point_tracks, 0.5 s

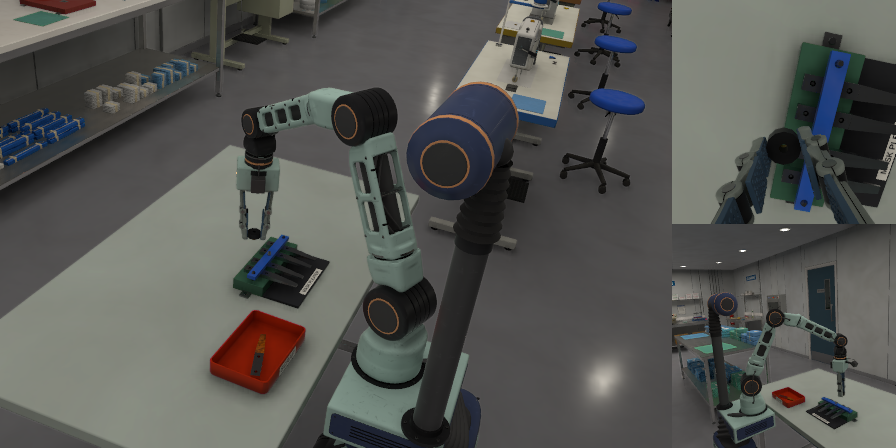R -196 14 1625, -12 85 52, 99 4 16, 30. Base. Camera 1828, 12 -85 -51
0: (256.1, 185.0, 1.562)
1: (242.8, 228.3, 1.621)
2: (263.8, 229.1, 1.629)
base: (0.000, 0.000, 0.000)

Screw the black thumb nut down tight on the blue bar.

0: (272.4, 195.4, 1.560)
1: (265.2, 239.4, 1.618)
2: (273.3, 238.7, 1.625)
